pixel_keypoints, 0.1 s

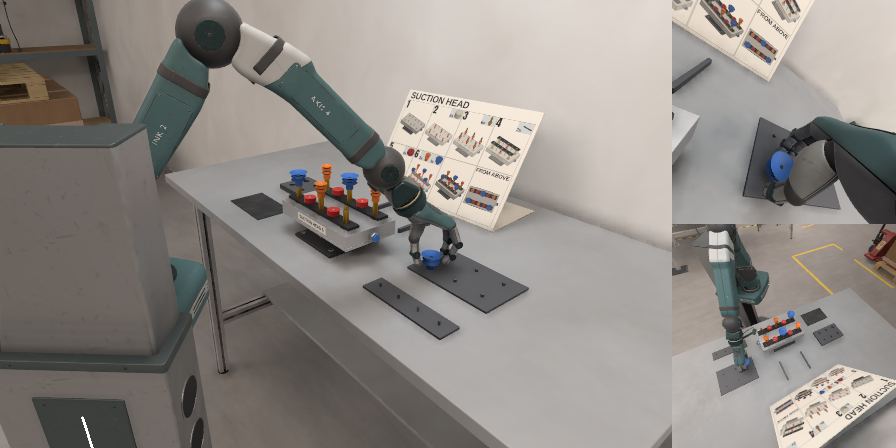R 194 70 974, 1 90 43, 98 -10 19, 39, tips 15 19 125, 24 73 126, 7 74 126. Base. Camera 511, -1 -90 -43

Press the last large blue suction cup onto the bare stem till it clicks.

R598469500583552501604547499t500506500i500493500m500494500 B500500500
